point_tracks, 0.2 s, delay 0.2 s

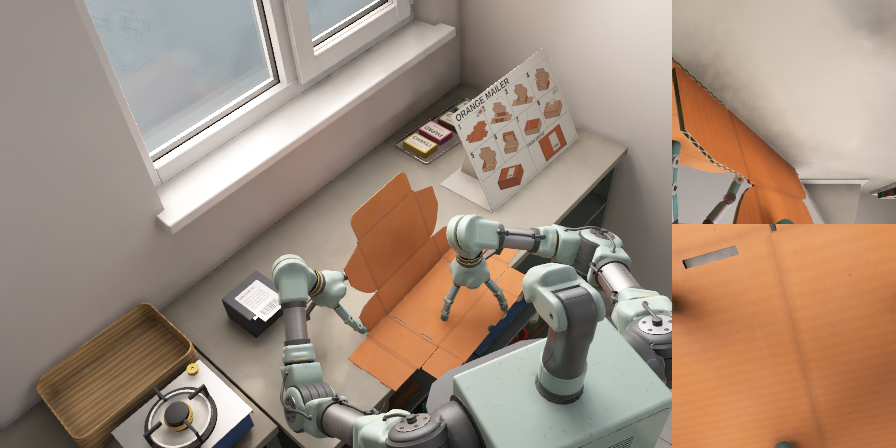R 329 180 1581, 17 68 72, 7 72 -69, 142, tips 0 -81 147, 71 41 146, -72 42 146. L 46 181 1579, 61 30 74, -76 -5 65, 142, tips 0 82 147, 71 -41 147, -74 -41 145. Base. Camera 1291, -13 -70 -70
0: (468.6, 265.6, 1.495)
1: (462.7, 271.1, 1.637)
2: (477.2, 323.9, 1.524)
3: (0.000, -0.081, 0.147)
4: (0.071, 0.041, 0.146)
5: (-0.072, 0.042, 0.146)
10: (323.2, 286.3, 1.491)
11: (328.9, 293.2, 1.632)
12: (380.5, 301.7, 1.527)
13: (0.000, 0.082, 0.147)
14: (0.071, -0.041, 0.147)
15: (-0.074, -0.041, 0.145)
base: (0.000, 0.000, 0.000)

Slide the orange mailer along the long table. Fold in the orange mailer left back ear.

0: (474.6, 275.6, 1.483)
1: (475.8, 277.5, 1.623)
2: (473.7, 333.5, 1.521)
5: (-0.070, 0.038, 0.148)
10: (339.3, 293.9, 1.451)
11: (334.3, 303.7, 1.590)
12: (394.1, 307.4, 1.507)
13: (0.000, 0.081, 0.147)
15: (-0.070, -0.043, 0.147)
